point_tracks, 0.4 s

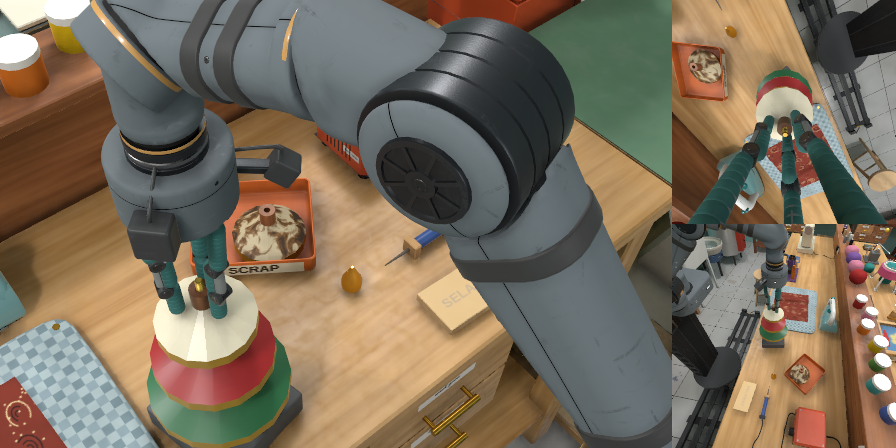R -130 65 753, -1 63 78, 80 47 -37, 31. Camera 890, 1 -63 -78
0: (180.8, 210.4, 0.660)
1: (179.0, 278.4, 0.762)
2: (218.6, 305.2, 0.743)

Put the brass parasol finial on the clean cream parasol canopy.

0: (178.9, 200.2, 0.649)
1: (177.3, 270.4, 0.751)
2: (217.5, 297.6, 0.732)
